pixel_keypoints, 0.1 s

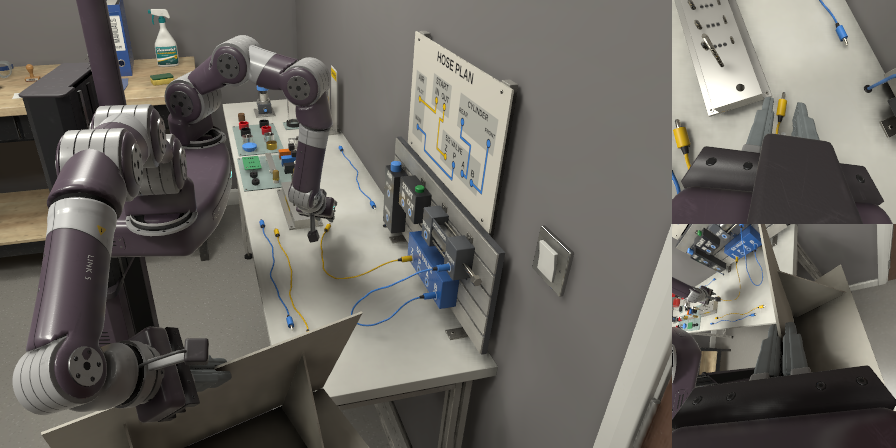R -155 192 730, 47 22 85, 38 82 -42, 7. L -31 -23 1580, 20 23 95, 96 13 -23, 27. Base. Camera 847, 0 -86 -51

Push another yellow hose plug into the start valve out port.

R309721499377709498382731502 L479477511497495511481492510 B500500500
